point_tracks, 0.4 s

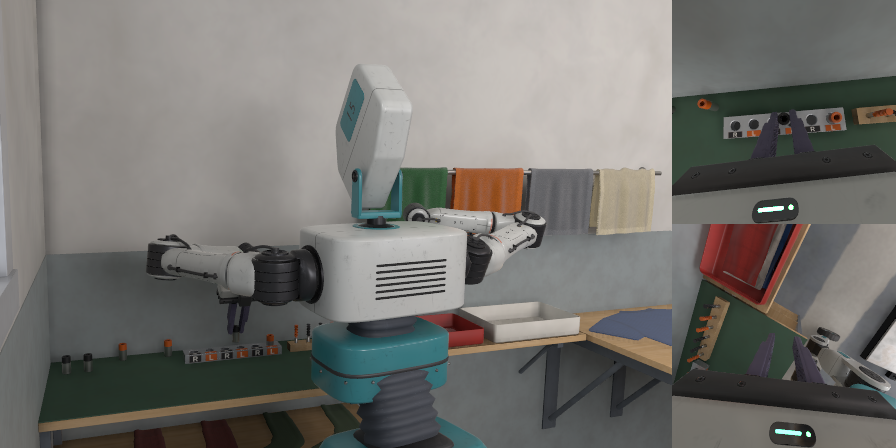R 193 228 1713, -7 96 25, 65 24 -72, 34. L -288 299 1784, -21 82 54, 91 -3 40, 21. Base. Camera 609, 2 -99 -13
0: (409.6, 264.5, 1.682)
1: (398.0, 302.5, 1.732)
2: (412.3, 309.1, 1.693)
10: (240.0, 295.5, 1.720)
11: (241.6, 326.4, 1.792)
12: (227.6, 327.8, 1.776)
base: (0.000, 0.000, 0.000)

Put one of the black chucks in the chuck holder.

0: (409.6, 264.6, 1.682)
1: (398.0, 302.6, 1.732)
2: (412.3, 309.2, 1.693)
10: (252.9, 295.8, 1.732)
11: (251.4, 326.8, 1.801)
12: (244.6, 327.5, 1.793)
